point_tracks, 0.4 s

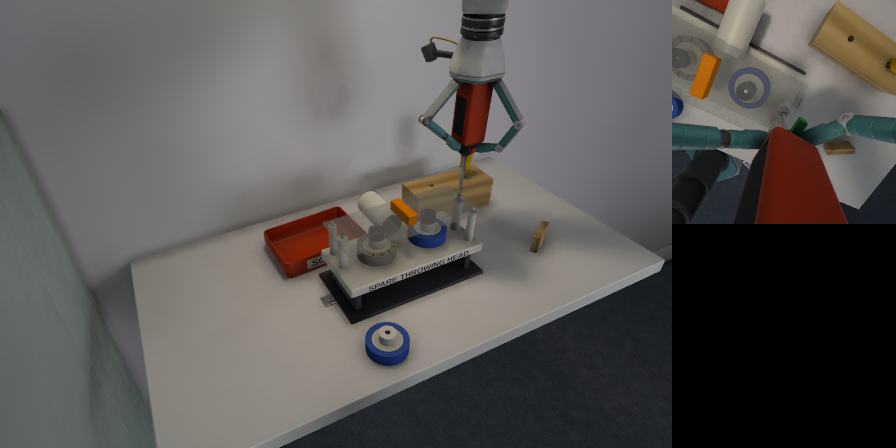R 221 -110 776, 5 81 59, 92 -26 28, 25, tips 0 -19 165, 16 11 166, -15 10 166. Base. Camera 586, -4 -81 -58
0: (472.7, 90.6, 0.705)
1: (452.6, 162.0, 0.770)
2: (474.9, 156.1, 0.782)
3: (0.000, -0.019, 0.165)
4: (0.016, 0.011, 0.166)
5: (-0.015, 0.010, 0.166)
base: (0.000, 0.000, 0.000)

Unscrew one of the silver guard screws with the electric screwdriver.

0: (472.1, 96.6, 0.711)
1: (456.2, 166.1, 0.777)
2: (471.1, 162.0, 0.786)
3: (0.000, 0.004, 0.150)
4: (-0.011, -0.006, 0.146)
5: (0.012, -0.007, 0.147)
